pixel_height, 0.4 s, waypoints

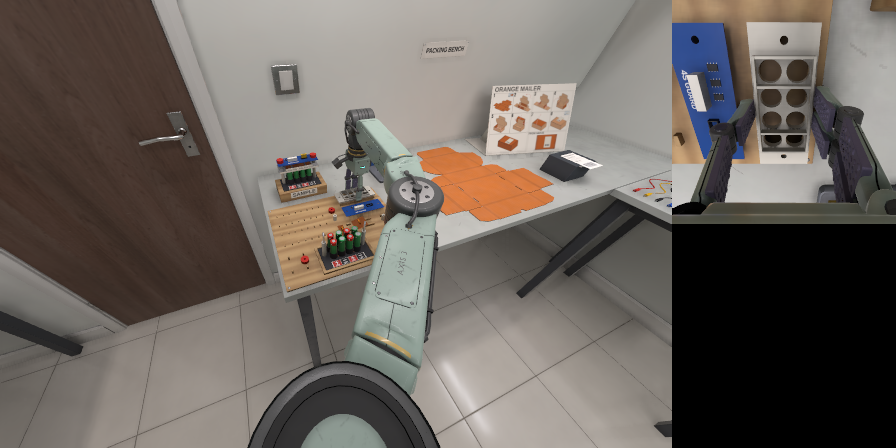R 69 485 673, 0 100 0, -35 0 94, 55. Base. Head 4 44. Camera 517, 0 70 72, 100 0 0

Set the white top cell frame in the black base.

R353186080500499499492 B500500500 E499500
